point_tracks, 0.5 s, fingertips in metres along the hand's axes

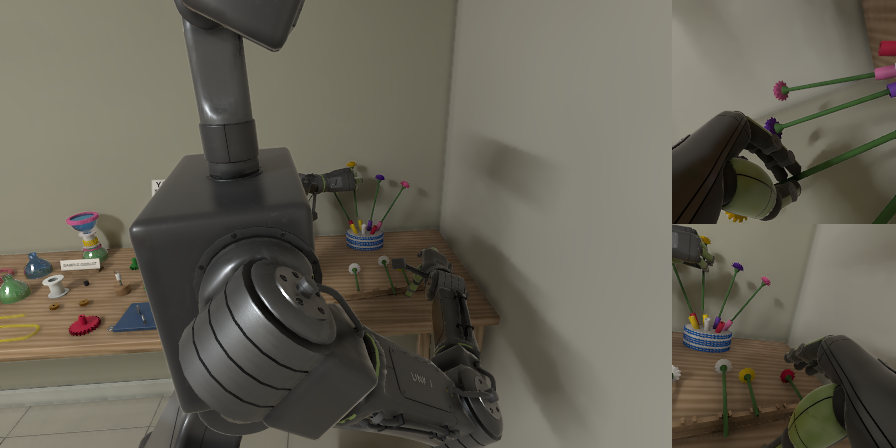R 207 128 967, -20 44 87, 40 -78 49, 96, tips 15 -12 123, 21 106 124, 4 106 125, -13 107 122, -28 104 102. L 61 -142 1314, 40 -17 90, -91 5 41, 3, tips 15 -36 124, 24 -54 126, 6 -56 125, -10 -41 62, -22 -40 56. Base. Camera 637, -4 -91 -41
0: (435.3, 255.7, 0.862)
1: (408.1, 292.1, 0.938)
2: (421.4, 254.3, 0.995)
3 thumb: (0.015, -0.012, 0.123)
4 index: (0.021, 0.106, 0.124)
5 middle: (0.004, 0.106, 0.125)
6 ring: (-0.013, 0.107, 0.122)
7 little: (-0.028, 0.104, 0.102)
10: (339.1, 185.1, 1.205)
11: (349.2, 182.9, 1.318)
12: (355.4, 182.2, 1.309)
13 thumb: (0.015, -0.036, 0.124)
14 index: (0.024, -0.054, 0.126)
15 middle: (0.006, -0.056, 0.125)
16 ring: (-0.010, -0.041, 0.062)
17 little: (-0.022, -0.040, 0.056)
base: (0.000, 0.000, 0.000)

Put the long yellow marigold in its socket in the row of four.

0: (435.2, 255.7, 0.862)
1: (408.0, 292.0, 0.938)
2: (421.3, 254.3, 0.995)
10: (339.5, 185.8, 1.205)
11: (350.4, 184.3, 1.318)
12: (355.7, 183.5, 1.310)
13 thumb: (0.015, -0.040, 0.123)
14 index: (0.024, -0.052, 0.125)
15 middle: (0.006, -0.054, 0.124)
16 ring: (-0.010, -0.041, 0.061)
17 little: (-0.021, -0.040, 0.056)
